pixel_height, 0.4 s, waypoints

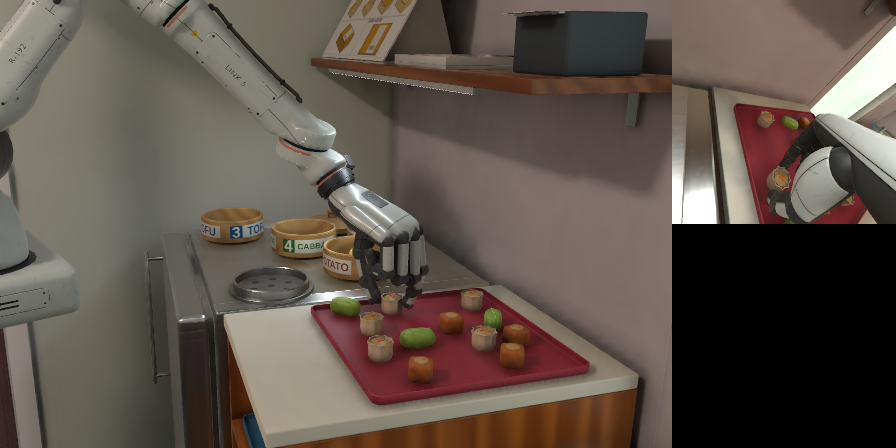R 93 405 1063, 6 100 -2, 88 -6 -47, 20, tips 21 37 177, 21 96 178, 9 61 105, -14 58 94, -30 56 85. Base. Camera 440, 0 26 97, 100 0 0

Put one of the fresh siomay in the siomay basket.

R391294035500500500492t500505500i501493500m500500499r500500500l500500500 B500500500
